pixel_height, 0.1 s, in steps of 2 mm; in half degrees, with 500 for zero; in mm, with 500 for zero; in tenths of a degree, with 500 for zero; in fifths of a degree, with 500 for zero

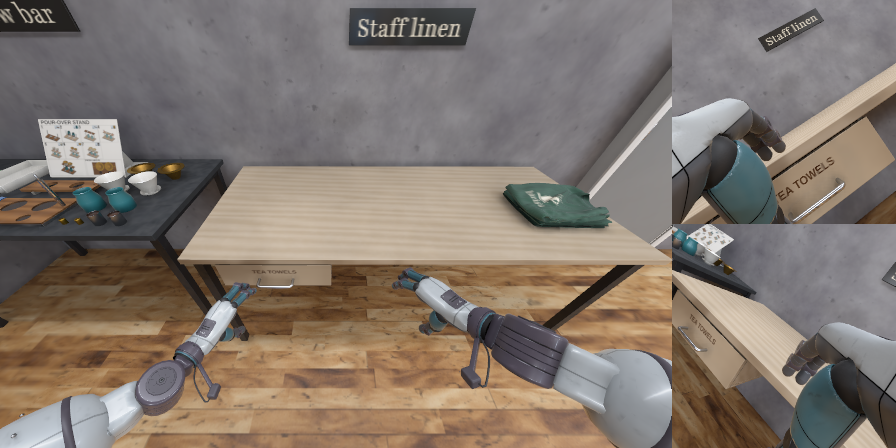R 199 544 313, -20 91 37, -44 -42 80, 100, tips 22 -3 153, 30 118 155, 6 118 155. L -282 652 360, 19 73 65, -20 68 -71, 100, tips 21 3 153, 30 -118 155, 6 -118 155. Base. Head 0 40. Camera 1456, 0 64 77, 100 0 0

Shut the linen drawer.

R411305455501501500500t500500500i500500500m500500500 L242310406498501501500t500500500i500500500m500500500 B500500500
